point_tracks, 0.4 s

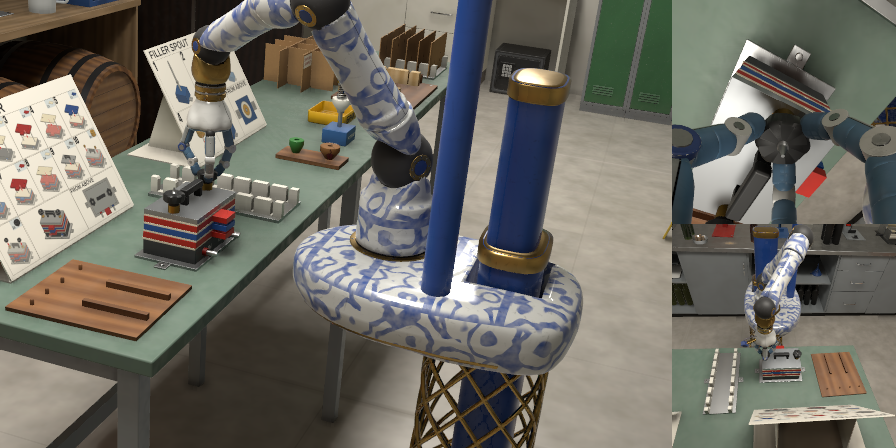R -253 -105 1919, -8 92 38, 93 20 -29, 30, tips 0 -23 146, 19 10 146, -21 12 146. Base. Camera 1635, 8 -92 -38
0: (208.7, 111.4, 1.874)
1: (195.4, 167.7, 1.926)
2: (218.3, 172.4, 1.912)
3: (0.000, -0.023, 0.146)
4: (0.019, 0.010, 0.146)
5: (-0.021, 0.012, 0.146)
base: (0.000, 0.000, 0.000)

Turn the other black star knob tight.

0: (209.4, 105.7, 1.871)
1: (195.3, 162.3, 1.923)
2: (220.1, 167.0, 1.909)
3: (0.000, -0.025, 0.146)
4: (0.021, 0.012, 0.146)
5: (-0.023, 0.014, 0.146)
